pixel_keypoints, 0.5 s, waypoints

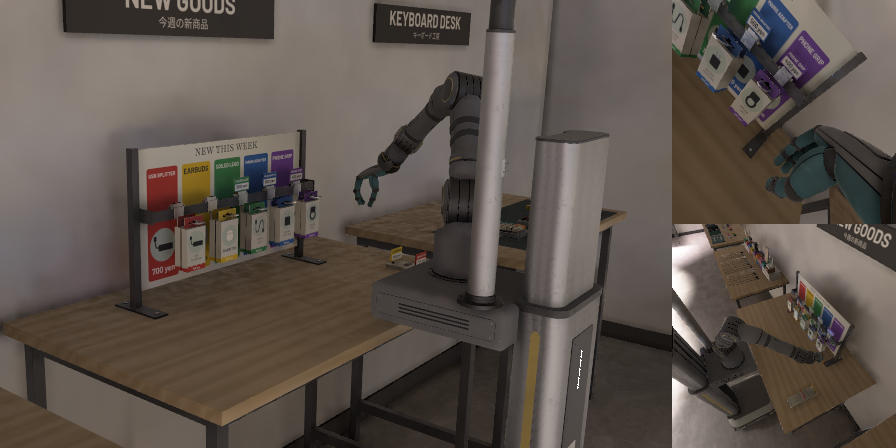R 81 -60 2173, -8 96 26, -81 -21 55, 15, tips 12 26 105, 18 54 105, 4 53 105. Base. Camera 622, 3 -97 -22

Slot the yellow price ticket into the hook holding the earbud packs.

R563461536566526534553520536t500500500i500500500m500500500 B500500500
